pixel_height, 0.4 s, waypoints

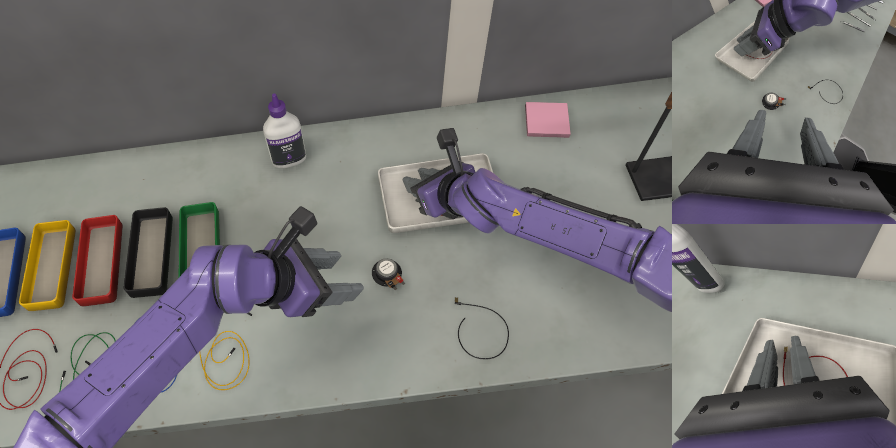R 72 897 631, -40 65 65, 85 0 53, 22. L -56 787 396, 60 72 36, 52 0 -86, 50. Camera 930, -7 85 52, 100 8 0

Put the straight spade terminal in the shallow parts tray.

R436178105501500500514 L340275143500500500501
